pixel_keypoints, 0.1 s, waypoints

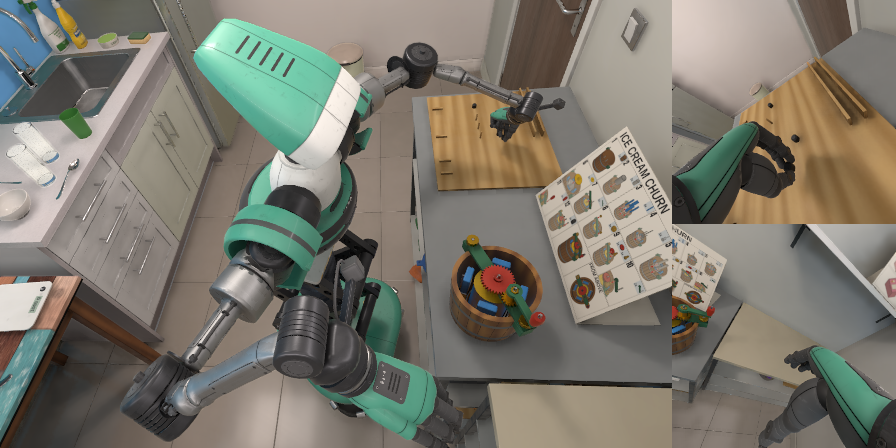R 93 237 529, 13 59 80, 94 19 -29, 96, tips 15 -12 123, 21 106 124, 4 106 125, -13 107 122, -28 104 102. L 560 -295 1306, 12 59 80, 12 79 -60, 7, tips 14 -34 125, 24 -56 126, 6 -56 125, -10 -41 57, -21 -40 52. Base. Camera 1004, -13 -59 -80

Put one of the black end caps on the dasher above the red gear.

R569722501527741500611781501t500500500 L677333446668381452667375448t504484495i498508497m500506497r499498499l500500500 B500500500
